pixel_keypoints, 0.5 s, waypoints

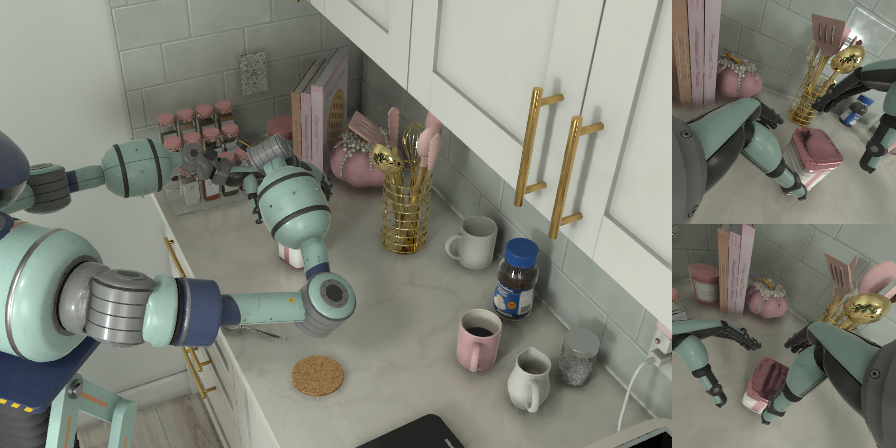R -82 -48 1746, -13 70 70, 74 -40 53, 96, tips 15 -12 123, 21 106 124, 4 106 125, -13 107 122. L -126 -36 1823, 56 82 -13, -74 42 -52, 96, tips 15 12 123, 21 -106 124, 4 -106 125, -13 -107 122. Camera 1197, 0 -79 -61

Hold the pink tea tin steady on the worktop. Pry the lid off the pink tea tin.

R464403505438482505480450504t500500500r500500500 L416412503424495504464463503i500500500m500500500
